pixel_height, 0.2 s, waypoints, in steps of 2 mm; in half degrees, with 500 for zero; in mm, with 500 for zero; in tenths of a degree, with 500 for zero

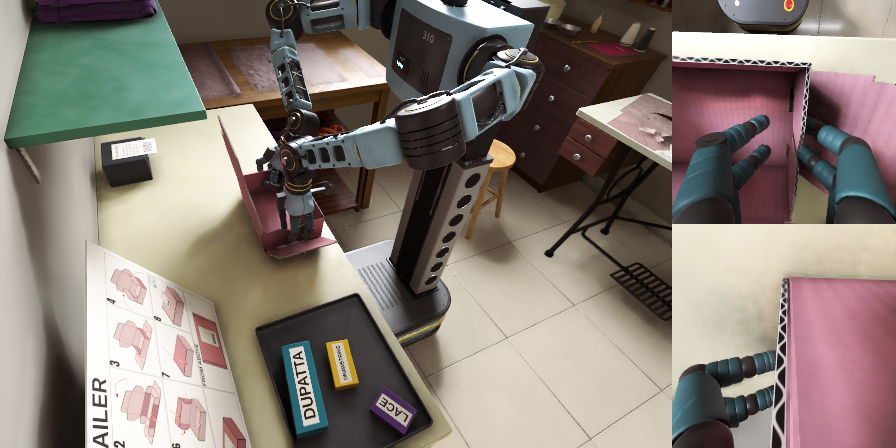R -156 704 840, -48 85 -20, 43 3 -90, 8, tips 19 -9 105, 19 15 108, -19 12 104, -19 -10 104. L -54 677 650, -6 100 -3, 44 0 -90, 29, tips 18 22 131, 19 -23 131, -19 -22 131, -19 22 131. Base. Camera 1517, 5 71 71, 100 -7 0

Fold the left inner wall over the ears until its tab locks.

R263187405500501503498t500502495i500499499m500494495r500502499 L294229421500500500499t500499500i500500500m500500500r500500500 B500500500
